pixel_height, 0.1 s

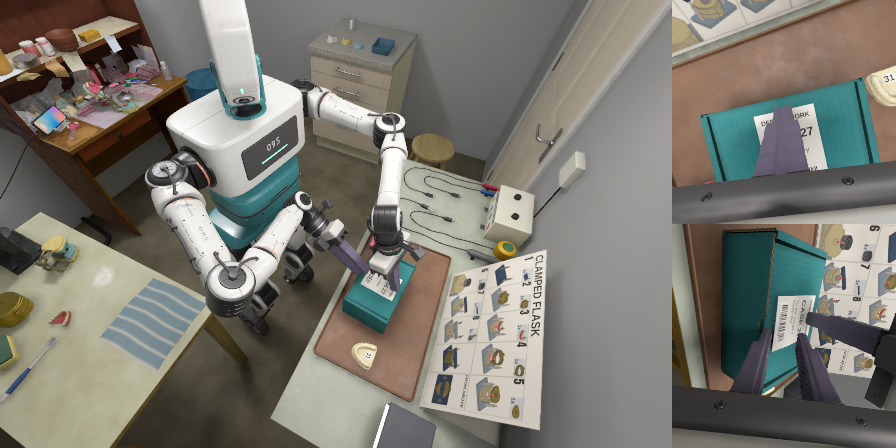R 95 758 421, 69 60 -41, 51 -80 -32, 30. L 191 772 377, 24 96 -17, -59 0 -81, 0. Base. Camera 881, 2 79 61, 100 -3 0

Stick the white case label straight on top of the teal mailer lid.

R353276133511500501515 L394285107500500500500 B500500500
